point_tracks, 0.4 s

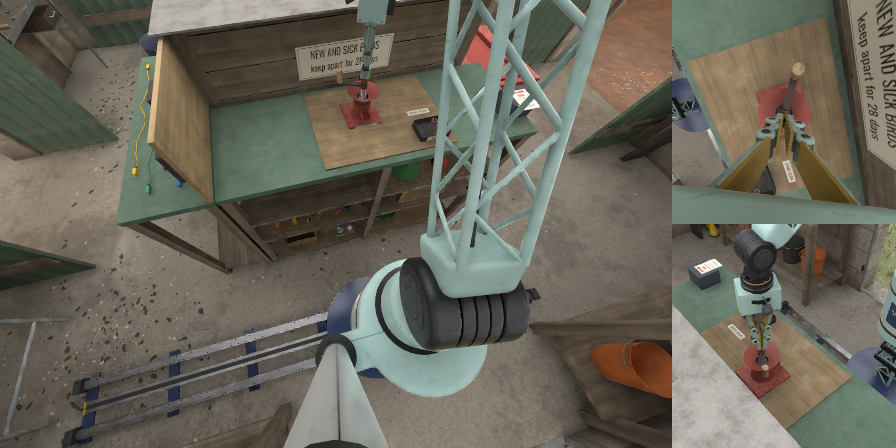R 108 -556 814, 0 41 91, 15 -90 41, 5. Camera 703, 0 -42 -91
0: (369.3, 30.5, 0.705)
1: (364.4, 72.1, 0.809)
2: (365.0, 67.9, 0.819)

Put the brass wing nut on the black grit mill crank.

0: (369.5, 29.7, 0.703)
1: (364.2, 72.4, 0.805)
2: (365.5, 66.5, 0.819)
